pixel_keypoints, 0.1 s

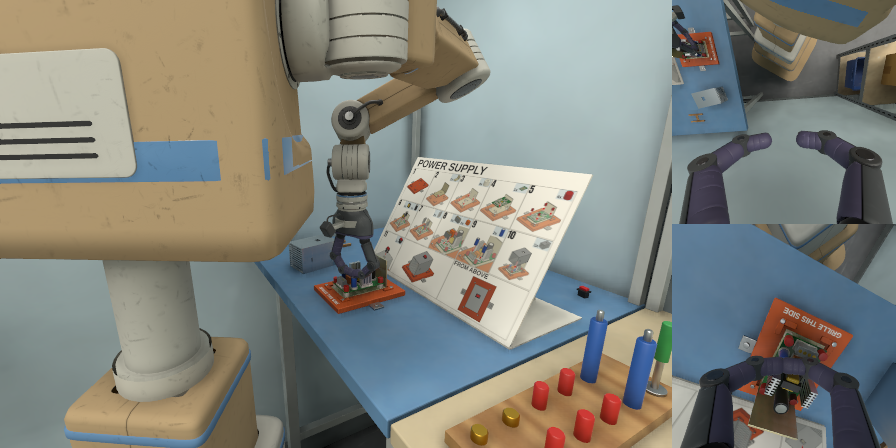R 35 111 723, 3 96 27, -75 -16 64, 0, tips 0 -7 127, 0 4 128. L -361 -254 663, 2 96 27, -91 13 -39, 25, tips 0 21 130, 0 -20 130. Base. Camera 350, -3 -96 -27

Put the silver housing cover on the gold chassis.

R514486500519574499511570499t500510495i500484490 L296189500296296501319296498t500501500i500500500
